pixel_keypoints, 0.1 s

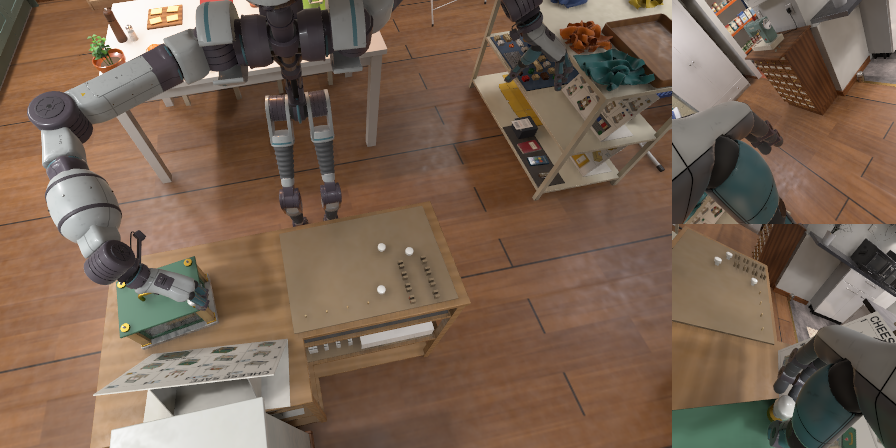R -409 213 1088, 3 52 85, 96 21 -16, 33, tips 21 31 153, 34 85 155, 9 85 154. L 603 -436 1171, 5 51 86, -96 -21 18, 119, tips 22 14 152, 30 -130 154, 6 -130 154. Base. Camera 1210, -4 -52 -86

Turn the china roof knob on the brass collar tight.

R340587500348612495364609505t500500500m500500500 L712232500 B500500500
